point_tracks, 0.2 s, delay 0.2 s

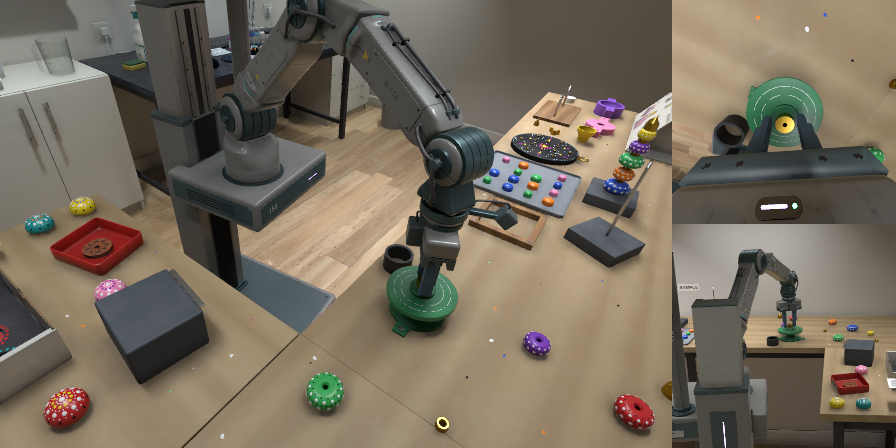R 148 91 644, -6 80 59, -13 58 -80, 37. Camera 525, 6 -80 -60
0: (439.8, 219.6, 0.573)
1: (423.1, 266.5, 0.666)
2: (425.0, 290.3, 0.621)

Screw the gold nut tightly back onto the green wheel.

0: (439.7, 219.8, 0.572)
1: (410.3, 269.3, 0.659)
2: (438.5, 287.5, 0.628)
